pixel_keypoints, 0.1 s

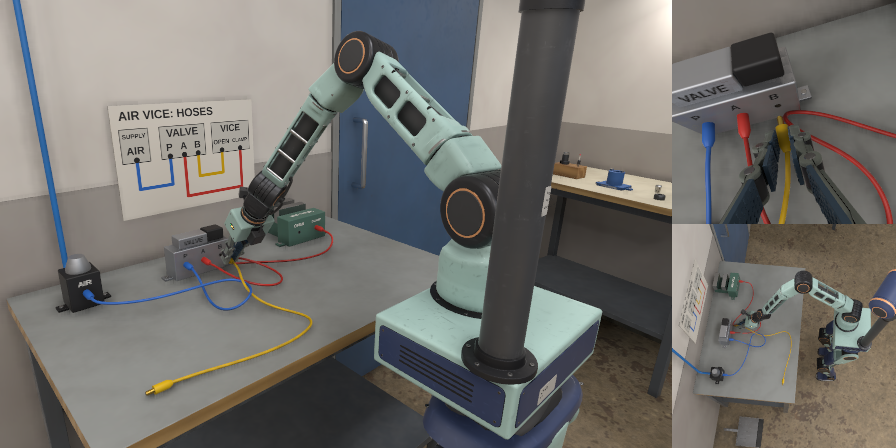R -276 83 1237, -45 58 69, 73 -21 65, 15. Base. Camera 540, 1 -95 -32

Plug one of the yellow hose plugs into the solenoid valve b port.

R409507502391547505397544498 B500500500
